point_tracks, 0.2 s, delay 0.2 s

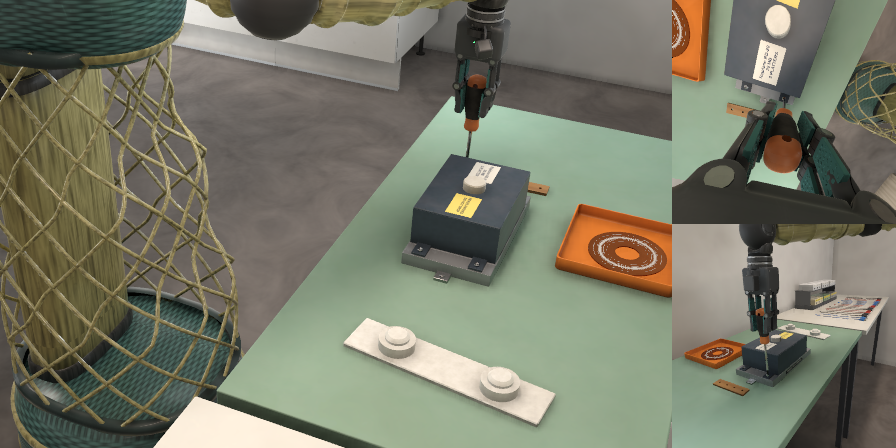R 243 -217 1620, -3 84 55, -92 -24 31, 30. Camera 1701, 3 -84 -54
0: (481.6, 34.6, 1.554)
1: (487.4, 102.3, 1.612)
2: (459.7, 96.6, 1.628)

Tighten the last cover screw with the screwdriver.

0: (479.6, 34.5, 1.555)
1: (481.8, 97.6, 1.628)
2: (461.6, 101.1, 1.613)
